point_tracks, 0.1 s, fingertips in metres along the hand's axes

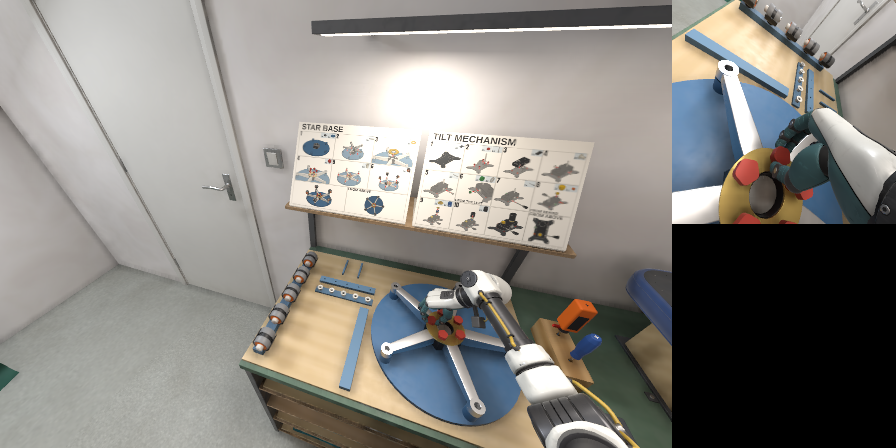R 316 313 771, 0 82 58, -88 -27 39, 18, tips 17 31 124, 23 64 124, 6 65 125, -10 41 60, -21 40 55. Base. Head -13 35. Camera 816, 0 -81 -58
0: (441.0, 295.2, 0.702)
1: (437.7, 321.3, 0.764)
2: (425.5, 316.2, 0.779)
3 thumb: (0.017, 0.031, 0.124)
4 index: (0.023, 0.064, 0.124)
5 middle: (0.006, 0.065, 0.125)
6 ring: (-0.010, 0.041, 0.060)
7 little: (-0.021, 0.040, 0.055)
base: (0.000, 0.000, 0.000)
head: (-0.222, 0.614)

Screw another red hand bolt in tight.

0: (440.7, 294.9, 0.701)
1: (435.0, 320.9, 0.763)
2: (428.3, 316.2, 0.778)
3 thumb: (0.019, 0.063, 0.109)
4 index: (0.021, 0.049, 0.119)
5 middle: (0.005, 0.049, 0.118)
6 ring: (-0.010, 0.041, 0.058)
7 little: (-0.021, 0.040, 0.053)
base: (0.000, 0.000, 0.001)
